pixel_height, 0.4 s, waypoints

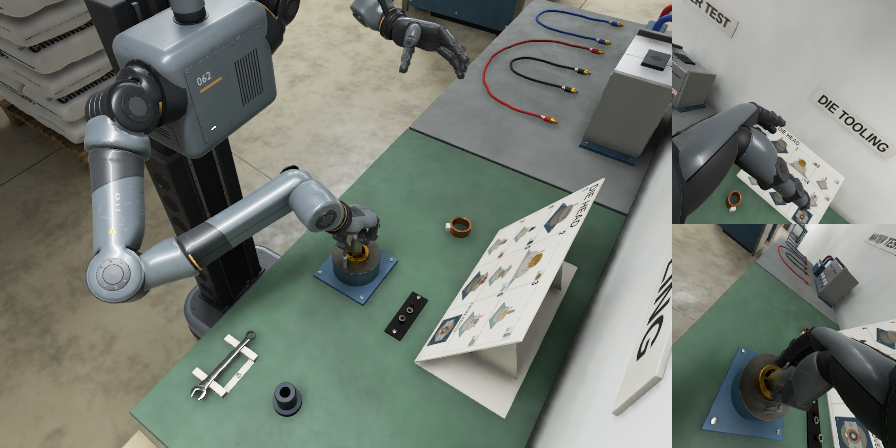R 20 816 652, 1 100 -2, 77 1 64, 29, tips 16 24 123, 26 69 124, 6 69 124, -13 40 64. L 180 513 857, 7 27 -96, -100 3 -6, 96, tips 17 13 122, 29 -106 123, 6 -107 125, -18 -107 121. Base. Camera 918, -2 76 65, 100 3 0

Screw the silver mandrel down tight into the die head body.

R354242103501404502495t500504500i500496500m500496500r500500502 L433063405 B500500500
